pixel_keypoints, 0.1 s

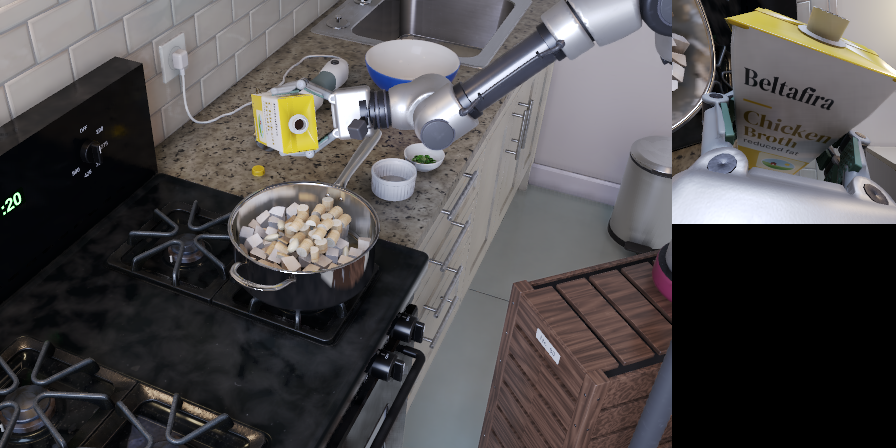R -87 -172 1283, -99 10 9, -12 -96 -24, 86. Camera 879, 2 -79 -61

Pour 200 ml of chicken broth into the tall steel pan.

R518331499451388499443298500
